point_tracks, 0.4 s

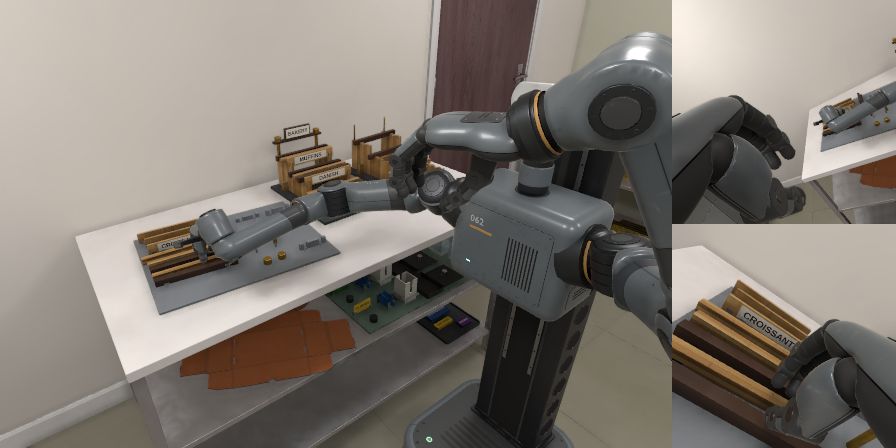R -381 86 1242, -15 75 65, -43 -64 63, 19, tips 17 29 124, 25 64 125, 6 65 124, -14 65 121. L 116 -40 525, -24 67 70, 75 58 -30, 29, tips 17 -24 123, 26 -70 125, 6 -70 124, -15 -70 121. Base. Camera 728, -3 -88 -48
0: (198.0, 221.5, 1.164)
1: (202.1, 257.9, 1.230)
2: (198.8, 248.5, 1.255)
3: (0.017, 0.029, 0.124)
4: (0.025, 0.064, 0.125)
5: (0.006, 0.065, 0.124)
6: (-0.014, 0.065, 0.121)
10: (478.9, 102.6, 0.441)
11: (448.7, 201.0, 0.518)
12: (415.0, 177.8, 0.533)
13: (0.017, -0.024, 0.123)
14: (0.026, -0.070, 0.125)
15: (0.006, -0.070, 0.124)
16: (-0.015, -0.070, 0.121)
base: (0.000, 0.000, 0.000)

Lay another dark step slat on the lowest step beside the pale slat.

0: (198.3, 222.6, 1.166)
1: (202.4, 259.0, 1.232)
2: (199.1, 249.5, 1.257)
10: (478.9, 102.3, 0.442)
11: (448.7, 200.6, 0.518)
12: (415.1, 177.6, 0.533)
14: (0.025, -0.069, 0.125)
16: (-0.014, -0.071, 0.121)
